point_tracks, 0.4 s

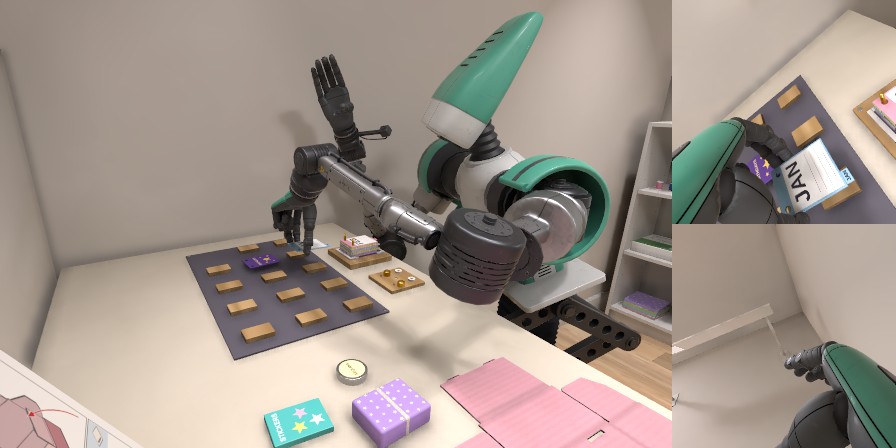R 1 -318 887, -15 -9 -98, -26 -96 13, 96, tips 15 -12 123, 21 106 124, 4 106 125, -13 107 122, -28 104 102. L -78 41 842, -3 96 29, 49 27 -83, 53, tips 15 -13 125, 24 -80 125, 6 -81 126, -10 -41 61, -22 -40 55. Base. Camera 362, -1 -95 -31
0: (342.5, 103.4, 1.005)
1: (342.2, 106.1, 0.879)
2: (328.7, 59.5, 0.895)
3: (0.015, -0.012, 0.123)
4: (0.021, 0.106, 0.124)
5: (0.004, 0.106, 0.125)
6: (-0.013, 0.107, 0.122)
7: (-0.028, 0.104, 0.102)
10: (298.9, 187.3, 0.807)
11: (306.2, 247.6, 0.812)
12: (292.1, 237.1, 0.873)
13: (0.015, -0.013, 0.125)
14: (0.024, -0.080, 0.125)
15: (0.006, -0.081, 0.126)
16: (-0.010, -0.041, 0.061)
17: (-0.022, -0.040, 0.055)
base: (0.000, 0.000, 0.000)

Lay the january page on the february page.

0: (342.4, 103.5, 1.005)
1: (342.0, 106.3, 0.880)
2: (328.6, 59.6, 0.895)
10: (336.2, 175.4, 0.853)
11: (341.3, 231.6, 0.863)
12: (328.5, 224.6, 0.912)
13: (0.016, -0.017, 0.125)
14: (0.023, -0.078, 0.125)
15: (0.006, -0.080, 0.125)
17: (-0.022, -0.040, 0.054)
